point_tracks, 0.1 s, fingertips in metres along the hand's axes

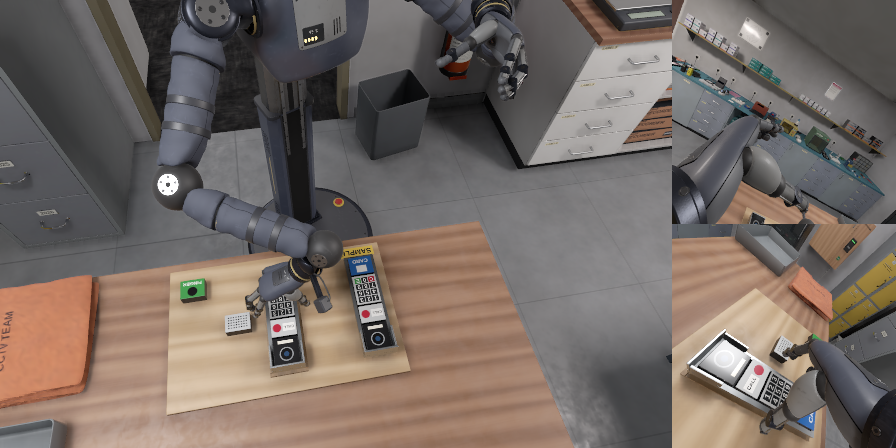R -124 183 987, -1 56 83, -98 14 -10, 96, tips 15 -11 124, 24 103 125, 6 109 126, -10 40 66, -21 39 60. L 218 -244 706, -68 70 -20, -66 -48 58, 96, tips 15 12 123, 21 -106 124, 4 -106 125, -13 -107 122, -28 -104 102. Camera 1011, 1 -54 -84
0: (273.6, 281.3, 0.887)
1: (305.2, 301.1, 0.993)
2: (253.3, 309.5, 0.981)
3 thumb: (0.015, -0.011, 0.124)
4 index: (0.024, 0.103, 0.125)
5 middle: (0.006, 0.109, 0.126)
6 ring: (-0.010, 0.040, 0.066)
7 little: (-0.021, 0.039, 0.060)
10: (516.7, 23.6, 0.730)
11: (442.4, 60.4, 0.740)
12: (503.4, 80.3, 0.673)
13 thumb: (0.015, 0.012, 0.123)
14 index: (0.021, -0.106, 0.124)
15 middle: (0.004, -0.106, 0.125)
16 ring: (-0.013, -0.107, 0.122)
17 little: (-0.028, -0.104, 0.102)

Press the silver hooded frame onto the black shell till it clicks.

0: (265.2, 267.8, 0.868)
1: (298.9, 292.9, 0.969)
2: (245.8, 303.5, 0.954)
3 thumb: (0.015, -0.009, 0.124)
4 index: (0.024, 0.102, 0.125)
5 middle: (0.006, 0.104, 0.126)
7 little: (-0.022, 0.039, 0.059)
10: (517.2, 24.5, 0.730)
11: (442.8, 61.3, 0.741)
12: (503.9, 81.3, 0.673)
